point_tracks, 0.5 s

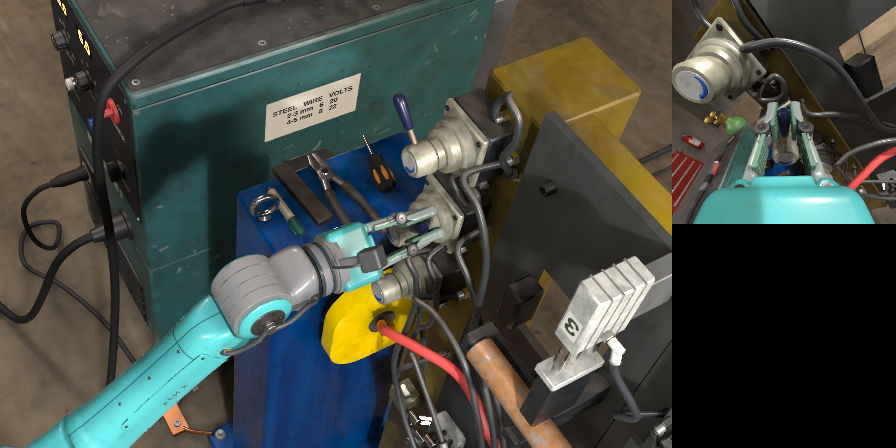R 108 2 1157, 87 -34 37, 35 94 5, 14. Camera 1977, 9 -61 -79
0: (338.6, 259.5, 1.113)
1: (419.9, 211.2, 1.157)
2: (429.6, 237.5, 1.158)

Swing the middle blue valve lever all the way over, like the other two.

0: (329.6, 240.2, 1.117)
1: (411.8, 198.8, 1.164)
2: (419.8, 212.5, 1.158)
